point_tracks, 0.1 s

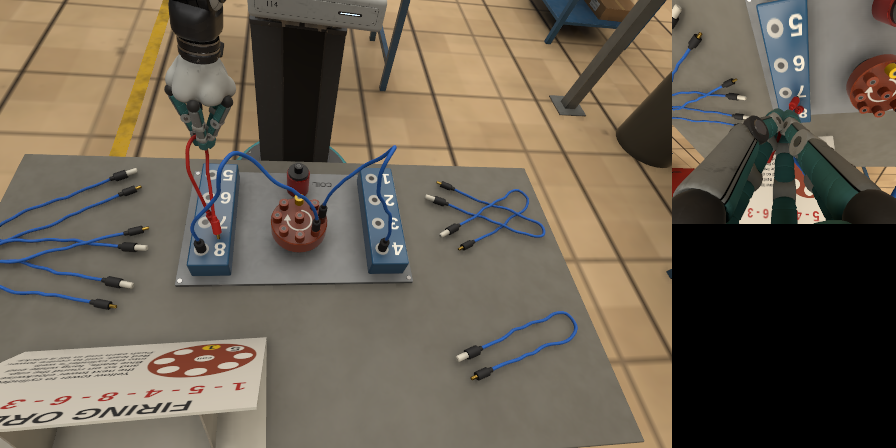R -236 -157 663, -21 65 73, 54 70 -47, 3, tips 0 -10 150, 7 -3 151, 5 7 151, -5 8 152, -10 -5 152. Base. Camera 1537, 12 -53 -84
0: (199.8, 72.3, 0.575)
1: (201.4, 132.1, 0.668)
2: (206.1, 139.6, 0.657)
3: (0.000, -0.010, 0.150)
4: (0.007, -0.003, 0.151)
5: (0.005, 0.007, 0.151)
6: (-0.005, 0.008, 0.152)
7: (-0.010, -0.005, 0.152)
base: (0.000, 0.000, 0.000)

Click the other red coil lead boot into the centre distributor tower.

0: (195.9, 64.8, 0.559)
1: (198.2, 123.8, 0.656)
2: (200.8, 134.6, 0.641)
3: (0.000, 0.008, 0.140)
4: (-0.014, 0.005, 0.138)
5: (-0.009, -0.012, 0.139)
6: (0.008, -0.012, 0.139)
7: (0.015, 0.005, 0.139)
